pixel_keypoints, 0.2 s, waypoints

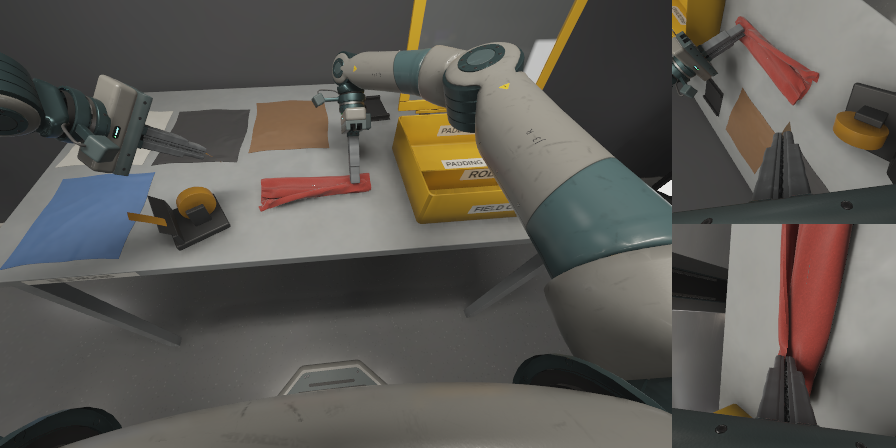R 50 -121 694, 6 96 26, -7 -25 97, 2. L -278 -146 519, 36 -2 93, -44 88 19, 1. Base. Head -6 54. Camera 1379, 0 -58 -82

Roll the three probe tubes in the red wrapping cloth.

R516360500518431506517430495 L341368523391392522392381524 B500500500
